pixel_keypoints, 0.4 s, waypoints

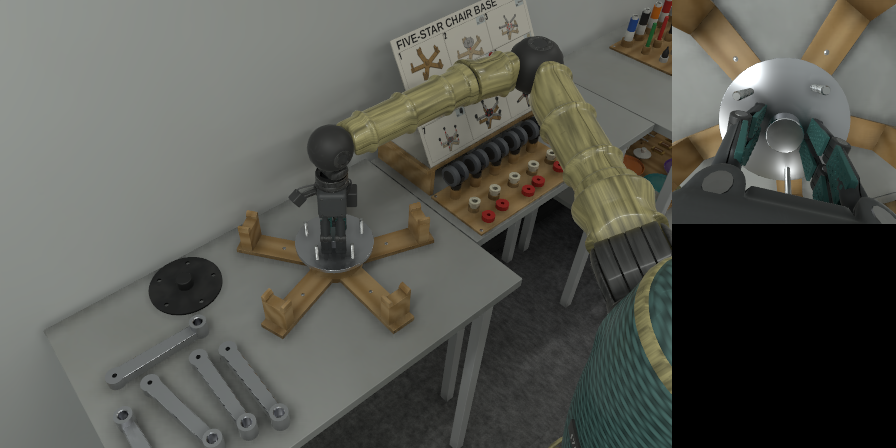R -4 23 1321, 3 71 71, 2 -71 71, 56. Camera 1033, -4 -70 -71

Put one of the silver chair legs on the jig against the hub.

R491426463494508468492477461
